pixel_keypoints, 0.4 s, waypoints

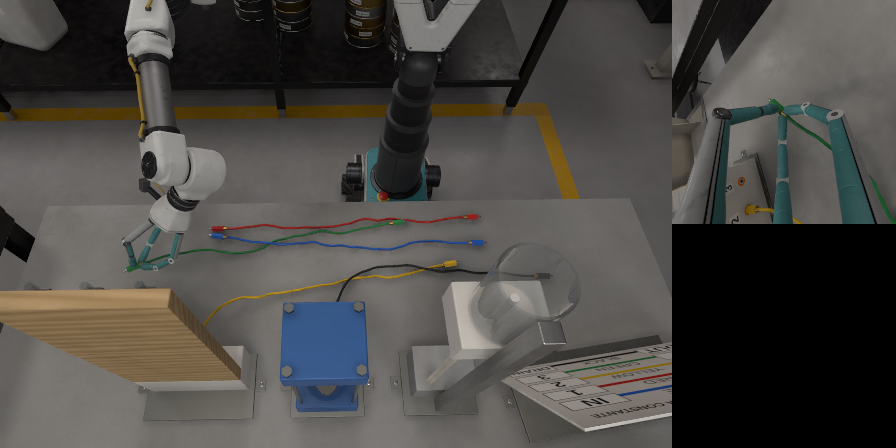R -427 84 959, -59 64 49, 65 3 76, 9, tips 0 -17 200, 8 2 198, -8 1 198. Base. Camera 1738, 0 -50 -87

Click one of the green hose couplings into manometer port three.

R333512478315585464323580463t500500500i485499495m514499495 B500500500
